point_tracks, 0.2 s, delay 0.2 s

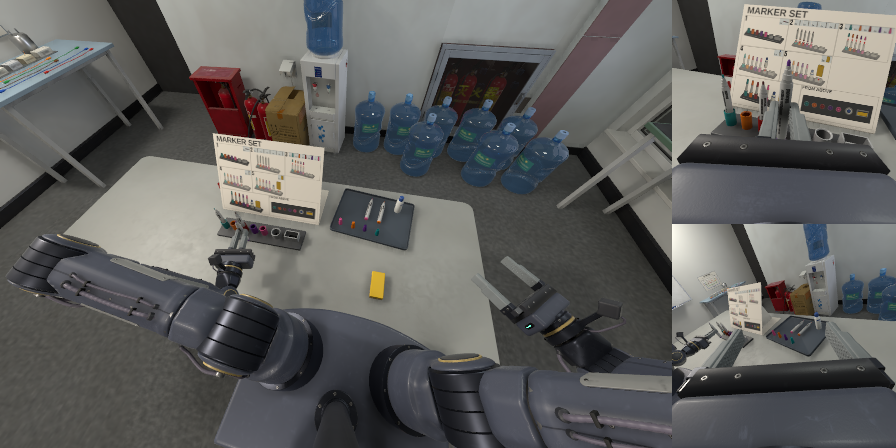R 354 105 499, -48 -66 58, 86 -23 45, 110. L -317 32 753, -1 -80 60, 100 -1 1, 14. Base. Head 14 56. Camera 760, 0 -56 -83
0: (549.4, 318.8, 0.430)
1: (476.8, 280.3, 0.470)
2: (508.5, 261.0, 0.529)
10: (231.2, 265.0, 0.682)
11: (245.8, 232.4, 0.754)
12: (235.7, 232.5, 0.753)
base: (0.000, 0.000, 0.000)
head: (0.245, 0.977)

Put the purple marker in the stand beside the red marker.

0: (549.5, 319.0, 0.430)
1: (476.9, 280.4, 0.470)
2: (508.6, 261.1, 0.528)
10: (233.2, 258.1, 0.695)
11: (245.3, 226.8, 0.767)
12: (239.5, 226.8, 0.767)
head: (0.243, 0.977)
